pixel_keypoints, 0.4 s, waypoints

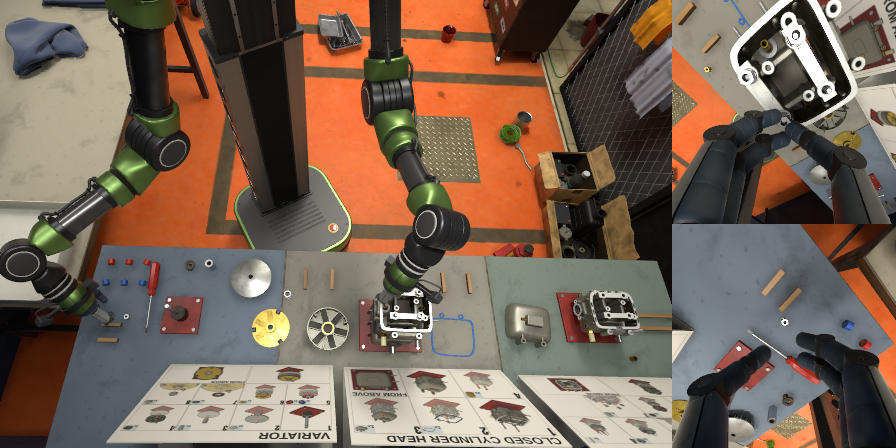R -560 204 924, -4 41 91, -74 -63 25, 25, tips 0 -22 145, 12 20 147, -12 20 147. L 127 144 850, -4 40 91, -68 66 -32, 0, tips 0 10 145, 12 -11 147, -12 0 143. Base. Camera 1080, 4 -41 -91

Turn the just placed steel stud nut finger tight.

R240607500275635499262613501t500500501i500500500m500500500 L566571501553599501560590501t500482491i500518492m500506497 B500500500
